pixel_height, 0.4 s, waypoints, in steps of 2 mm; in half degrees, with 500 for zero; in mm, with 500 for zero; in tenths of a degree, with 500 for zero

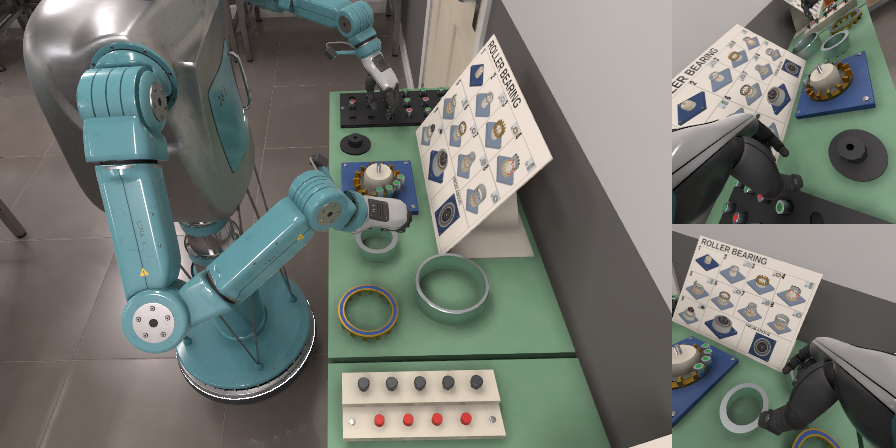R 59 662 584, 0 90 43, 100 0 1, 42, tips 15 7 124, 15 86 125, 7 44 74. L 88 712 1019, 0 100 0, -70 0 71, 19, tips 15 -23 124, 15 -71 125, 6 -43 74. Base. Camera 1637, -3 75 67, 100 4 0

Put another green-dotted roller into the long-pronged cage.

R381225488500500500499t500500500i500500500m500500499 L369080458500481501501t500500500i500501499m500500500
